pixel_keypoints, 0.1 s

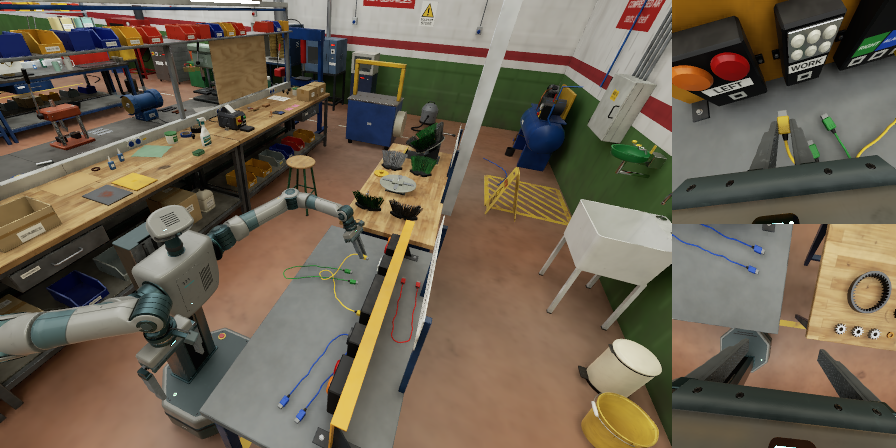R -431 409 837, -5 80 59, -37 54 -76, 128. L 145 169 1637, 38 87 32, -51 48 -71, 21. Base. Camera 1210, 5 -80 -59

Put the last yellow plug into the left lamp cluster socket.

R334681500 L525513525533540533534537524 B500500500
